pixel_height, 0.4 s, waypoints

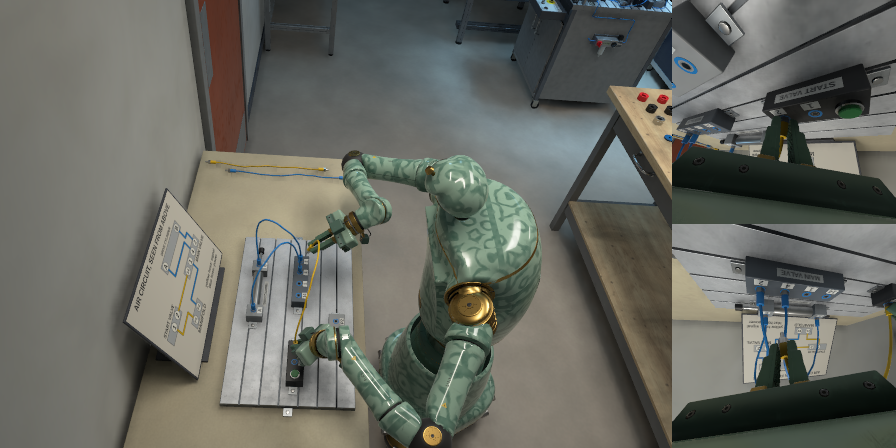R 28 1164 961, -82 52 -25, 38 16 -91, 11. L -3 1250 686, -46 80 39, -65 -1 -76, 11. Base. Camera 1324, 6 74 67, 100 -8 0

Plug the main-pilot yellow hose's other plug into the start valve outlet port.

R312246159500500500489 L297344076498500498489 B500500500
